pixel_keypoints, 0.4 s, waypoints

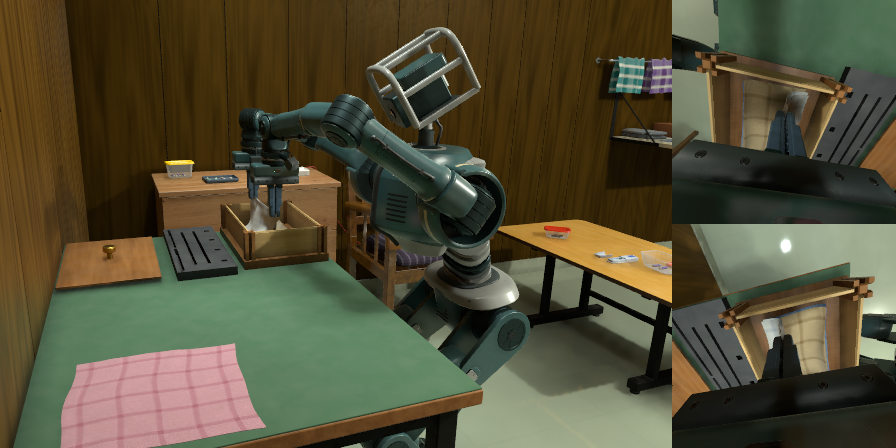R -235 -84 1570, -3 97 26, 93 -6 36, 2. L -153 -30 1377, -3 97 26, -93 6 -35, 2. Base. Camera 458, 2 -96 -26

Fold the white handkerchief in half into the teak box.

R425399507421461507426461506 L446417509442489508447488506 B500500500
